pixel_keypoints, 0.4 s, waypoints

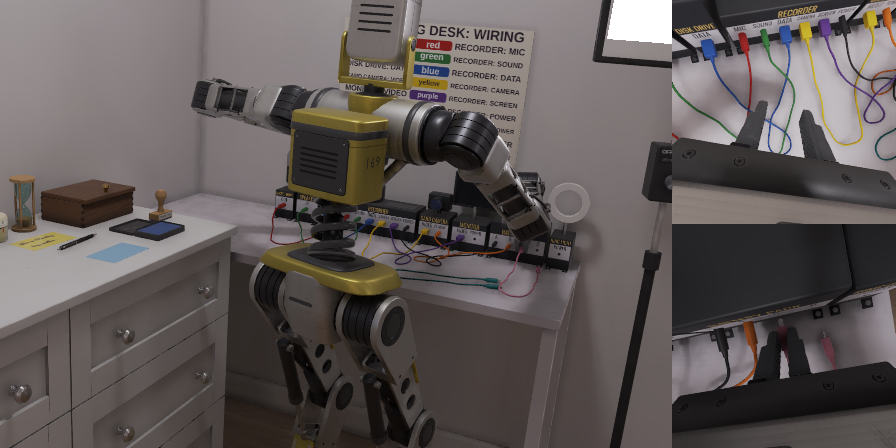R 504 63 2009, 9 79 61, 92 17 -36, 10. L 11 -81 2054, 28 79 54, 67 24 -70, 40. Base. Camera 1346, 8 -96 -26

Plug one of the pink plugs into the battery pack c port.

R686479504680530503687532505 L491401500 B500500500
